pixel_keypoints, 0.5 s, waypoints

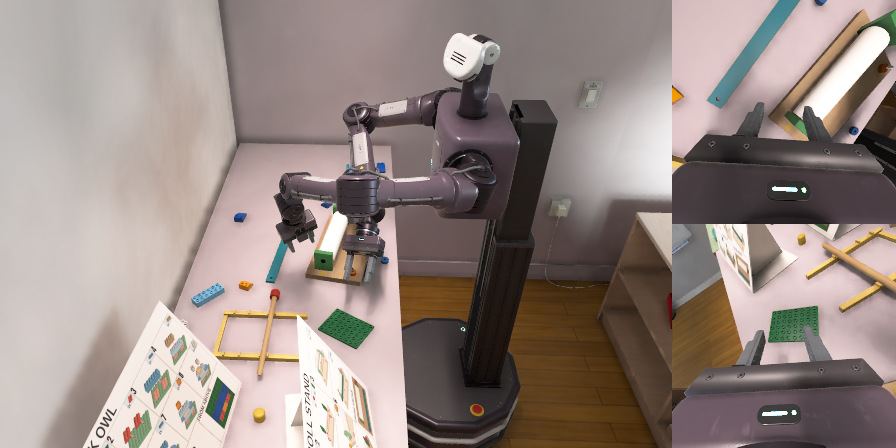R 59 151 1563, -22 93 -30, -87 -5 49, 55. L -104 59 1699, 10 54 84, 88 -44 17, 56. Base. Camera 1177, -1 -80 -60

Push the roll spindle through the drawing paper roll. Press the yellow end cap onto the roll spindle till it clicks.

R511518500507580499495579519 L443518459456548461440574441 B500500500
